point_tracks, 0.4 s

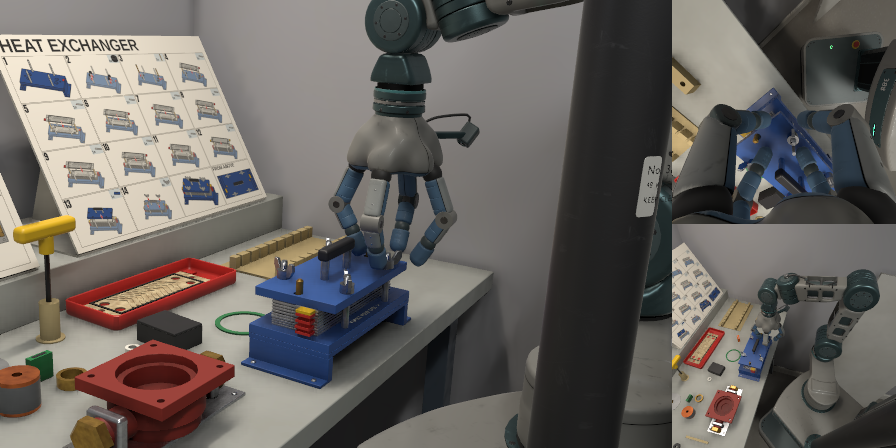R 63 27 920, -5 96 26, -39 22 -89, 53, tips 0 -36 157, 36 0 157, 0 36 157, -36 0 157. Base. Camera 369, 5 -96 -26
0: (395.0, 146.5, 0.888)
1: (397.5, 238.5, 0.952)
2: (377.6, 253.8, 0.887)
3: (0.000, -0.036, 0.157)
4: (0.036, 0.000, 0.157)
5: (0.000, 0.036, 0.157)
6: (-0.036, 0.000, 0.157)
base: (0.000, 0.000, 0.000)

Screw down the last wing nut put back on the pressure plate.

0: (398.4, 147.2, 0.884)
1: (400.4, 239.7, 0.948)
2: (380.6, 255.0, 0.883)
5: (0.000, 0.036, 0.158)
base: (0.000, 0.000, 0.001)
